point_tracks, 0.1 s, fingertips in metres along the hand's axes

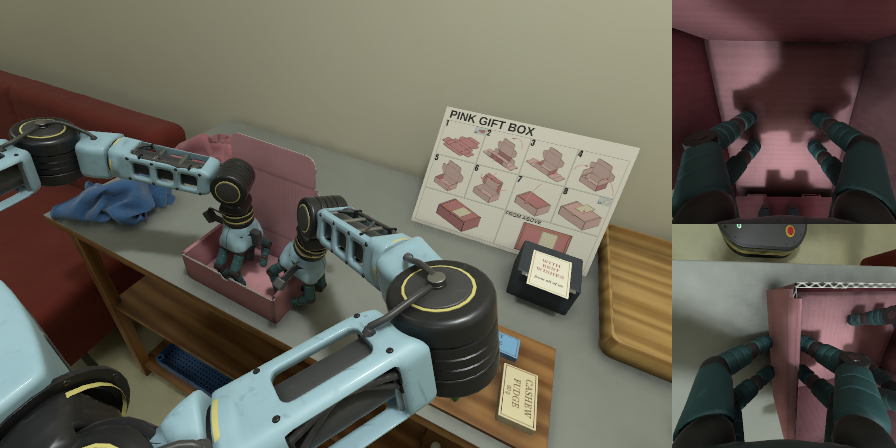R -87 130 755, -30 64 70, -82 -55 16, 23, tips 19 -19 129, 19 20 130, -19 20 130, -19 -18 129. L -195 96 813, -5 78 63, 49 -53 69, 56, tips 19 36 131, 19 -37 131, -19 -35 131, -19 35 131. Base. Camera 614, 5 -78 -63
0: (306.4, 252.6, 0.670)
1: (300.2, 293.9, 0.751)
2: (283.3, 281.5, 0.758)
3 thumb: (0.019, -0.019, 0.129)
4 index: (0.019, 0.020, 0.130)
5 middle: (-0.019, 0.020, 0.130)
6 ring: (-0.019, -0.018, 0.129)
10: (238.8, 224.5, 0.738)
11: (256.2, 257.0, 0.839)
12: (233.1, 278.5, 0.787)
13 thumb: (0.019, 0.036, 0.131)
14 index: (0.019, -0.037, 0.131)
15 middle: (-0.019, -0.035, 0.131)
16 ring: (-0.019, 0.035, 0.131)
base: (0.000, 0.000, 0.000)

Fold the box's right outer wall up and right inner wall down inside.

0: (311.1, 255.7, 0.671)
1: (298.8, 293.0, 0.755)
2: (288.9, 285.4, 0.758)
3 thumb: (0.019, -0.016, 0.129)
4 index: (0.019, 0.007, 0.126)
5 middle: (-0.019, 0.007, 0.126)
6 ring: (-0.019, -0.010, 0.127)
10: (238.9, 227.8, 0.744)
11: (256.0, 259.8, 0.845)
12: (233.5, 280.9, 0.793)
13 thumb: (0.019, 0.035, 0.131)
14 index: (0.019, -0.036, 0.131)
15 middle: (-0.019, -0.034, 0.131)
16 ring: (-0.019, 0.036, 0.131)
